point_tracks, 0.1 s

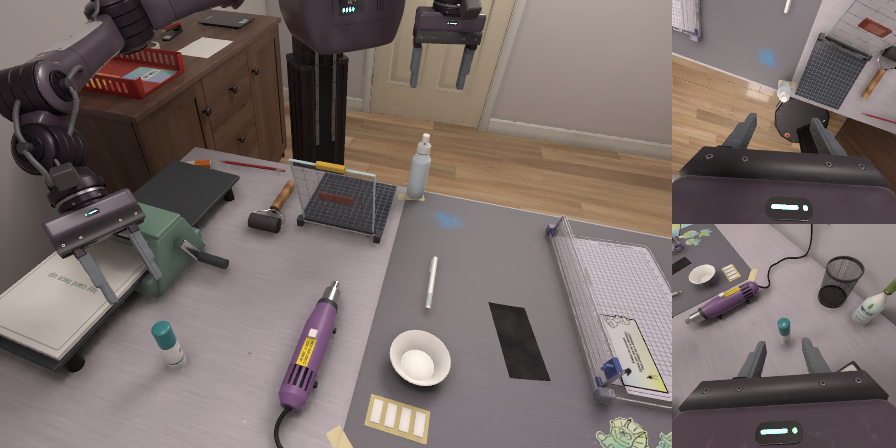R -282 82 542, 48 87 9, -73 45 -52, 51. L 191 -271 738, -2 74 67, -100 -4 1, 77. Camera 564, 2 -74 -67
0: (85.9, 206.5, 0.531)
1: (156.8, 269.3, 0.560)
2: (105.8, 296.4, 0.523)
10: (450.0, 9.5, 0.658)
11: (410.4, 79.0, 0.739)
12: (461.8, 80.7, 0.738)

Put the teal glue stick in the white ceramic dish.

0: (86.9, 208.0, 0.531)
1: (157.7, 270.7, 0.560)
2: (106.8, 297.8, 0.524)
10: (450.1, 9.6, 0.658)
11: (410.4, 79.0, 0.739)
12: (461.8, 80.7, 0.738)
